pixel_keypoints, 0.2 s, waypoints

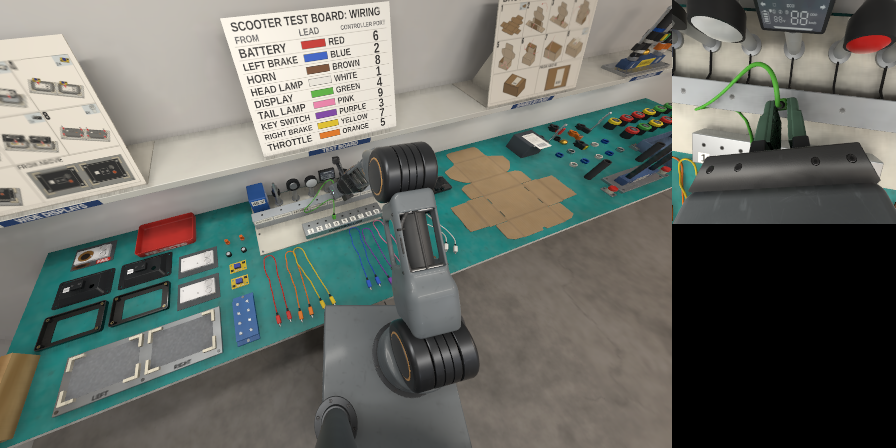R 1 -128 902, -33 10 94, 81 -48 33, 12. Base. Head 0 55. Camera 1560, 0 -57 -82

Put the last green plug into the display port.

R510443514497457514501454510 B500500500 E499500
